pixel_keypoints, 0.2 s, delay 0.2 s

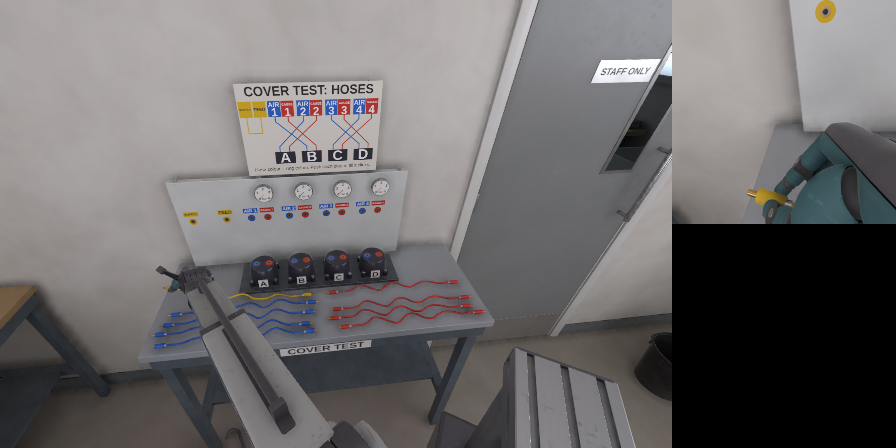R -545 215 1002, -70 61 36, 1 -50 87, 0, tips 19 41 121, 16 62 122, 7 31 72, -7 28 68, -17 29 62. Base. Head -64 35. Camera 1696, 0 -82 -58

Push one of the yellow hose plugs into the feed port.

R358538461331565457339560469t501529483i506468486m500500500r499500497l502501503 B500500500
